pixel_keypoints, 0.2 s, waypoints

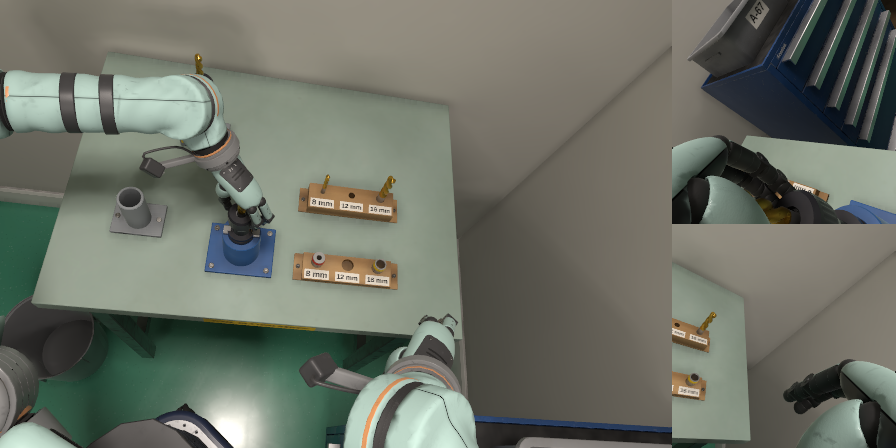R 72 145 528, -18 40 90, 66 -63 41, 81, tips 13 -10 103, 18 89 104, 3 90 105. L -147 -17 764, -18 39 90, -82 -56 7, 35, tips 15 -16 104, 17 -64 105, 3 -62 105. Base. Camera 875, 18 -40 -90

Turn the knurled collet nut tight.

R608666501537751501592649501 L406427500397469502414496498t500497500i500502500m500501500 B500500500
